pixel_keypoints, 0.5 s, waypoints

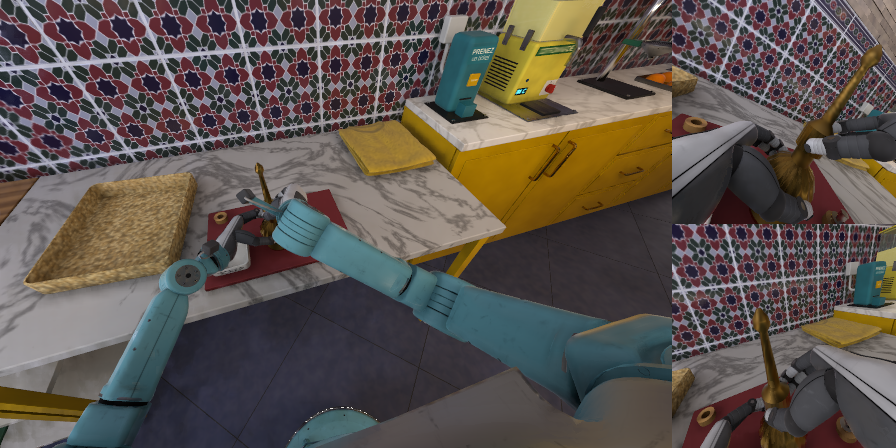R -148 -36 554, -67 21 71, 42 -68 60, 29, tips 15 25 124, 21 70 125, 4 69 125. L -157 7 602, 88 -8 47, 39 70 -61, 70, tips 16 -5 124, 22 -89 126, 4 -92 125. Base. Camera 1328, 0 -66 -75

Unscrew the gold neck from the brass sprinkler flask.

R468446519432482511440468496t504534487i499477492m501488496 L386510505441520513434490498t502461493i498525497m500515498 B500500500
